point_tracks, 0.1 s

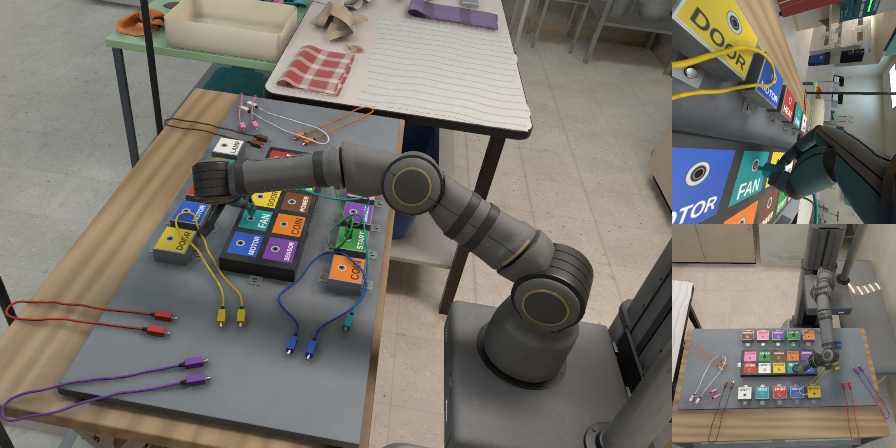R -170 -37 1110, 49 42 77, -56 -53 64, 0, tips 13 31 104, 13 51 105, 6 37 53. Base. Camera 780, 9 -77 -63
0: (208.2, 174.8, 1.018)
1: (250.9, 206.8, 1.104)
2: (246.3, 201.6, 1.117)
3: (0.013, 0.031, 0.104)
4: (0.013, 0.051, 0.105)
5: (0.006, 0.037, 0.053)
base: (0.000, 0.000, 0.000)

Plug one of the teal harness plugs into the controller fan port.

0: (209.8, 175.4, 1.017)
1: (251.2, 207.6, 1.105)
2: (246.5, 202.2, 1.117)
3: (0.014, 0.055, 0.093)
4: (0.018, 0.027, 0.093)
